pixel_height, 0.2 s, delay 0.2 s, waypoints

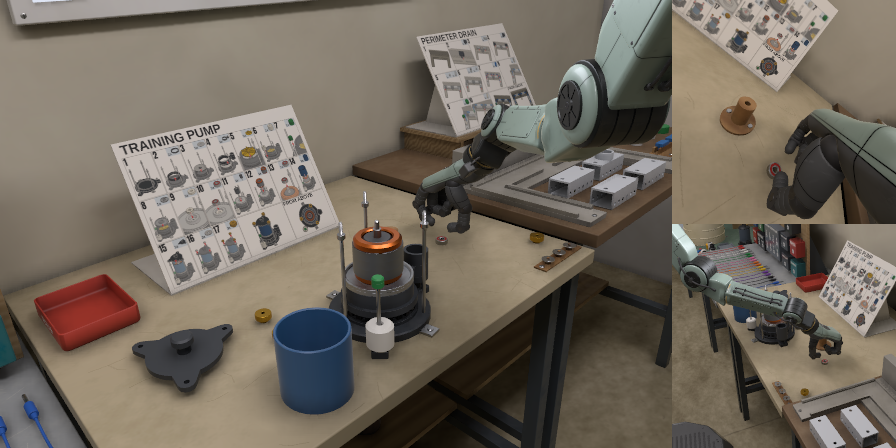R 196 485 1046, 0 100 0, -66 0 75, 19, tips 22 30 129, 23 83 130, 8 52 89, -13 48 80. Base. Camera 516, -2 40 91, 100 6 0

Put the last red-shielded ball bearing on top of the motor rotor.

R441232021500500500499t500500500i500500500m499500501r500500500 B499500500
